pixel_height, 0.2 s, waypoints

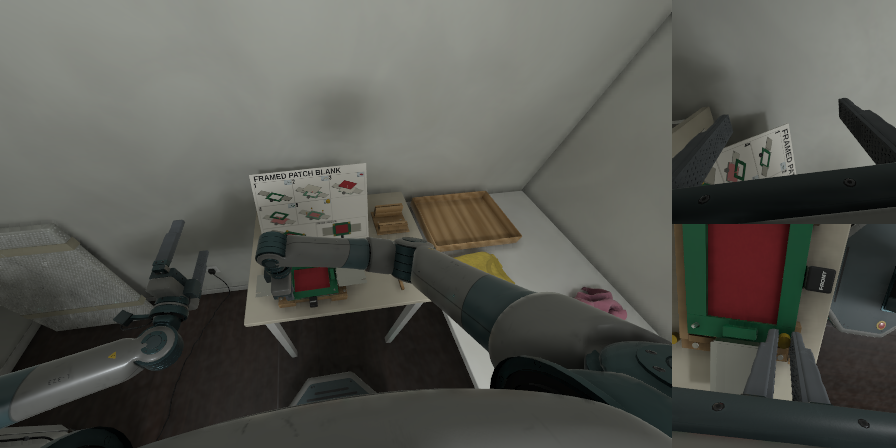R -148 717 294, 0 100 0, 14 0 -99, 15. L -386 507 352, -15 0 99, 0 -100 0, 128. Base. Head -8 51. Camera 857, 0 78 63, 100 0 0

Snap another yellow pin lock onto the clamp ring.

R289293136500499501485 L191240351500502501500 B500500500
